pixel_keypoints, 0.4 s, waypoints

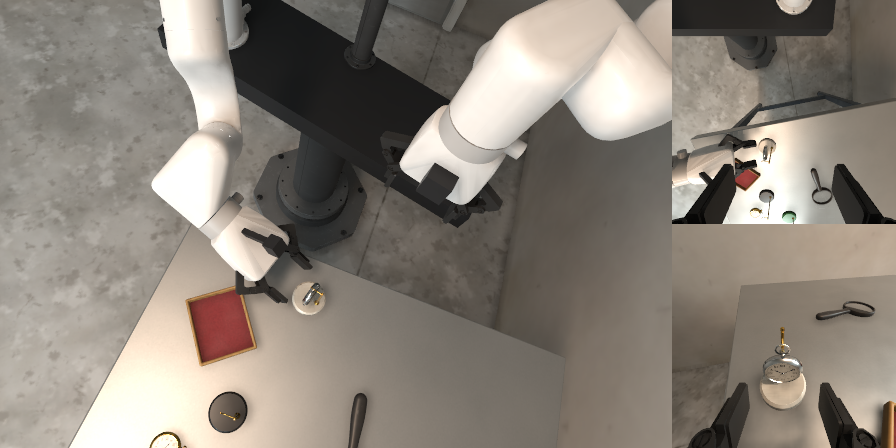R -84 98 748, 68 67 30, -55 74 -40, 68. L 121 -43 582, -17 37 91, 85 53 -6, 89. Camera 786, 17 -37 -91

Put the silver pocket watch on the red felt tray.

R417528513477567510451618514 L622386500
